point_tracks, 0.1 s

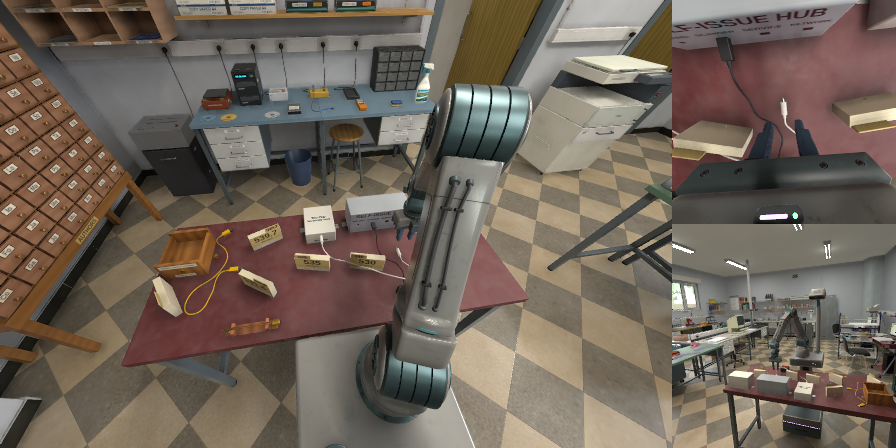R 243 45 796, 0 66 75, 99 -11 10, 30. Base. Head -9 49. Camera 731, 0 -66 -75
0: (412.1, 211.9, 0.706)
1: (396.5, 236.4, 0.793)
2: (410.1, 234.8, 0.798)
base: (0.000, 0.000, 0.000)
head: (-0.148, 0.849)

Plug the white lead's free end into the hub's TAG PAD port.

0: (409.0, 221.4, 0.736)
1: (394.2, 243.9, 0.823)
2: (407.3, 242.3, 0.829)
